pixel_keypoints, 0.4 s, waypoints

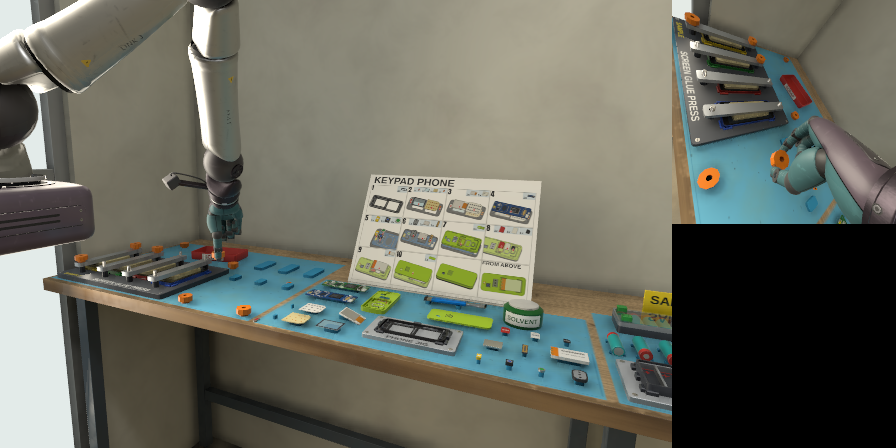R -268 64 981, -1 99 17, -27 -17 95, 12, tips 17 28 124, 16 64 125, 7 45 63, -10 43 56, -22 41 51. Base. Camera 1130, 2 -99 -17

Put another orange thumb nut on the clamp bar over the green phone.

R314458537319534545316532529t502517495i501483495m500500500r500500500l501499501 B500500500
